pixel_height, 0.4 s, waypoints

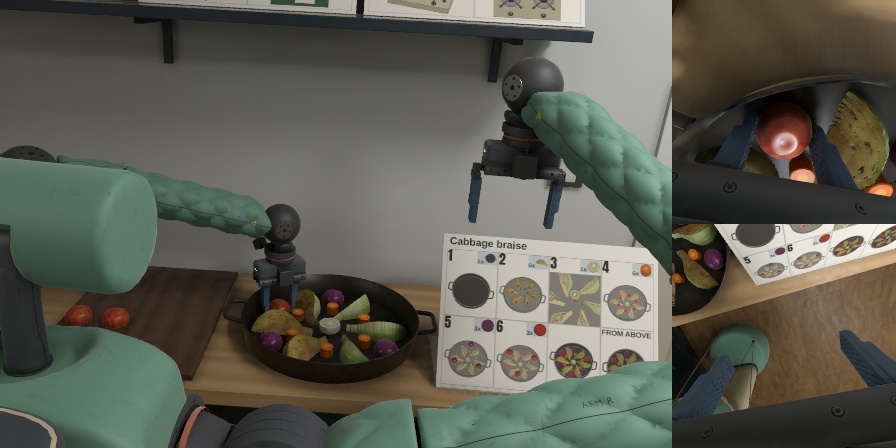R 300 326 914, 0 100 0, 100 0 -9, 110. L -96 687 1229, 0 100 0, 90 0 43, 53. Camera 705, 2 36 93, 100 -5 0

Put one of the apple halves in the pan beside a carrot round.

R509216380500500500500 L278307017500499500515
